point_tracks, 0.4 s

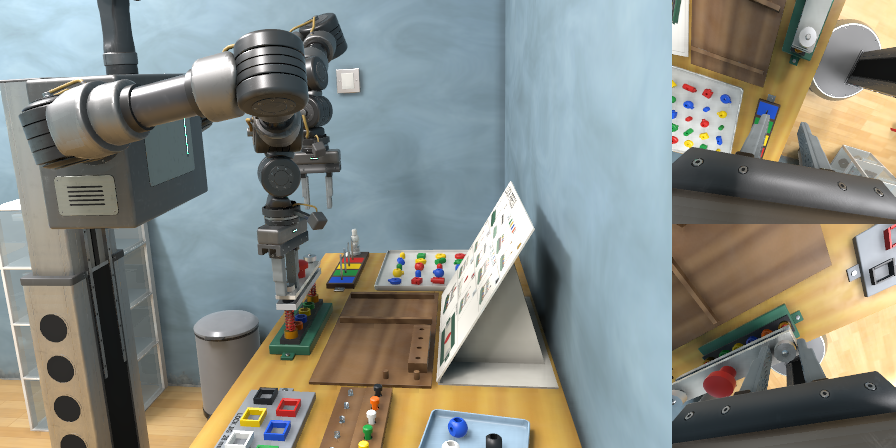R -91 114 1181, 6 97 23, -40 23 -88, 36. L -40 -48 1455, 6 97 22, -99 4 10, 40. Base. Camera 502, -6 -97 -23
0: (281.4, 221.8, 1.153)
1: (293.2, 279.6, 1.206)
2: (279.0, 289.2, 1.156)
10: (314.0, 150.2, 1.428)
11: (304.6, 202.8, 1.458)
12: (330.4, 201.8, 1.452)
base: (0.000, 0.000, 0.000)

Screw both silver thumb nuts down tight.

0: (281.7, 222.3, 1.152)
1: (280.2, 281.1, 1.204)
2: (292.8, 288.9, 1.156)
10: (314.2, 150.3, 1.428)
11: (304.6, 203.0, 1.458)
12: (330.4, 202.0, 1.452)
base: (0.000, 0.000, 0.001)
